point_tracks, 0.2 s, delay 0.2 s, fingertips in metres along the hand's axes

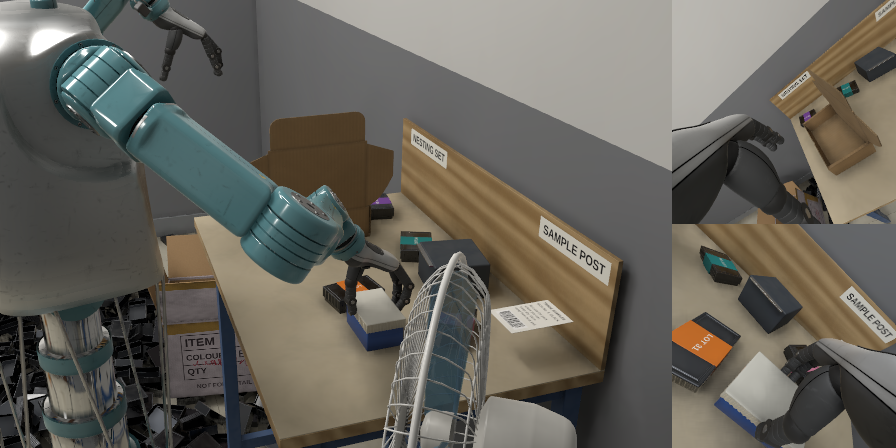R 67 140 1307, -1 91 42, 95 -12 30, 66, tips 15 7 124, 21 88 125, 4 89 125. L -305 -318 1574, 0 92 40, -89 18 -42, 96, tips 15 12 123, 21 -106 124, 4 -106 125. Base. Camera 713, 0 -92 -40
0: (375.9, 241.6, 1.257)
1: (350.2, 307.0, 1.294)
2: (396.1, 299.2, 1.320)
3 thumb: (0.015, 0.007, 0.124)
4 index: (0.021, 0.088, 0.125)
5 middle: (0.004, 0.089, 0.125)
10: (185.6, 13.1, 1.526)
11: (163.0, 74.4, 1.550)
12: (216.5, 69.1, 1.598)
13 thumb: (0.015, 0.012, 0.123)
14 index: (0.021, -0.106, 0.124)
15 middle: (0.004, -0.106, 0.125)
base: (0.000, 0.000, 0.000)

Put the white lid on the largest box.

0: (375.7, 245.8, 1.260)
1: (354.2, 310.3, 1.300)
2: (392.1, 303.8, 1.321)
3 thumb: (0.018, 0.037, 0.120)
4 index: (0.021, 0.069, 0.124)
5 middle: (0.004, 0.079, 0.124)
